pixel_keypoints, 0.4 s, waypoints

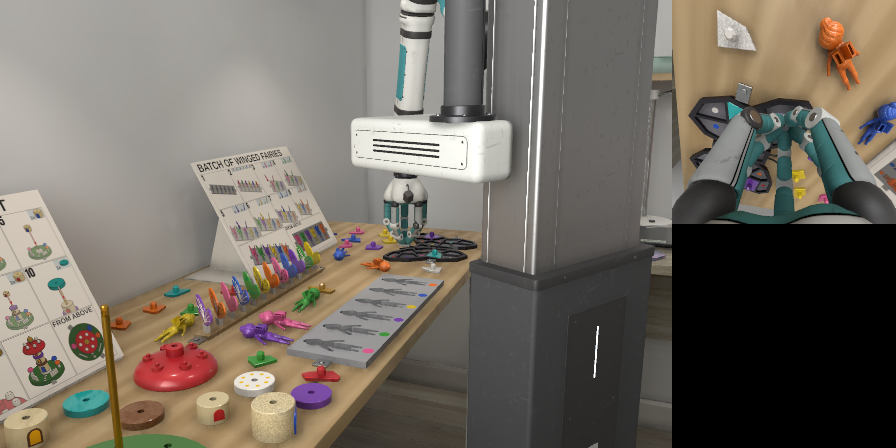R 169 34 1500, 1 98 21, -54 -17 82, 7, tips 0 -11 145, 13 -4 146, 6 11 145, -6 9 144, -9 -3 144. Base. Camera 407, -2 -98 -21

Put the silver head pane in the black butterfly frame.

R583441558585511561579508554t500513492i480507485m490481486r509486489l518506486 B500500500
